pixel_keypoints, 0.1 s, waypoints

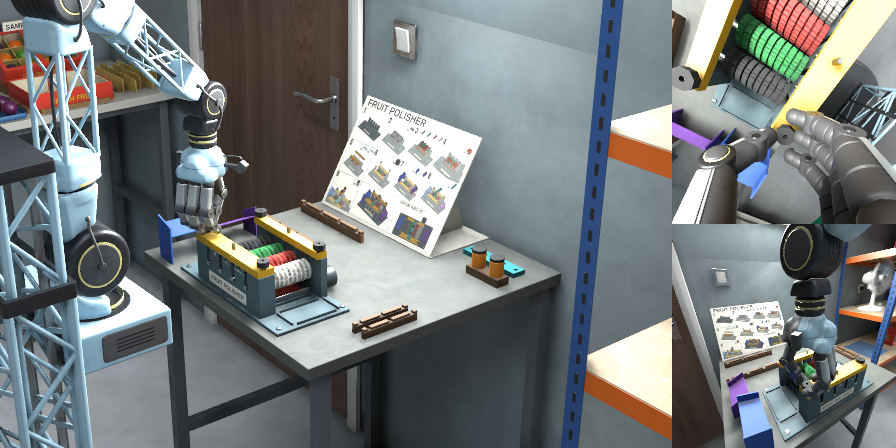R -282 -7 2426, 0 92 40, -41 36 -84, 21, tips 0 -21 176, 30 11 176, 0 23 179, -30 11 176. Base. Camera 1104, 0 -92 -40

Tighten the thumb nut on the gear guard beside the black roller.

R368417499373491497368497502t500503499i500500500m500496499r500501500 B500500500
